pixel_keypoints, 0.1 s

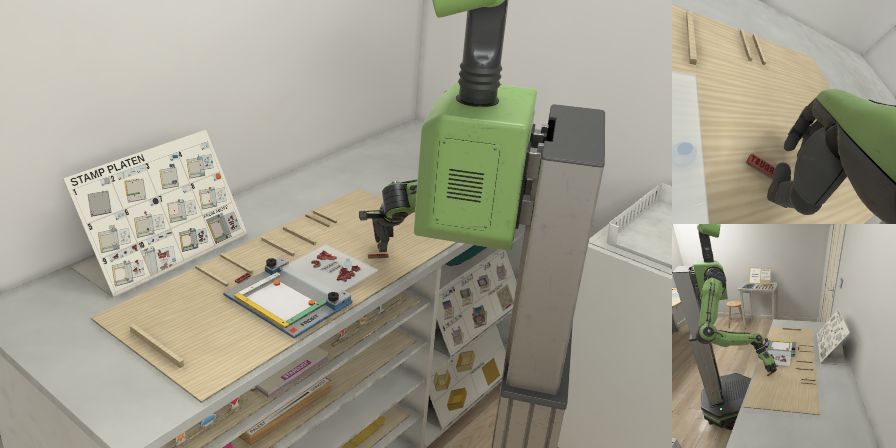R 113 58 2011, -1 85 52, -13 -52 84, 8, tips 18 31 106, 18 64 108, 6 44 72, -10 40 65. Base. Camera 1067, 2 -87 -49

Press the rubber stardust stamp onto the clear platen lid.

R545472500544538498542527502t500500500i500499500m500500501r500500501 B500500500
